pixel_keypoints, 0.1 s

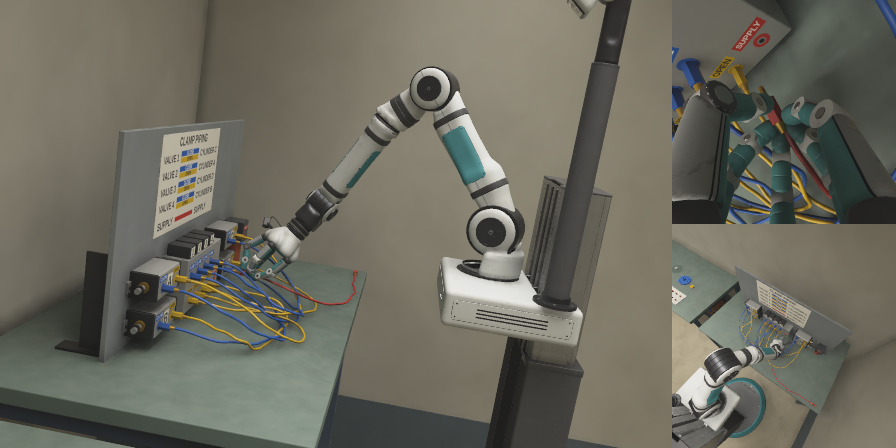R -213 129 1776, -71 71 -3, 71 70 -8, 13, tips 0 -28 145, 12 -6 145, 7 3 145, -6 4 145, -12 -5 146. Base. Camera 565, 15 -97 -19

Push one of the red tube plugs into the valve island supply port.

R438536505398574508411595506t500529482i461515461m474469459r526469460l539514461 B500500500
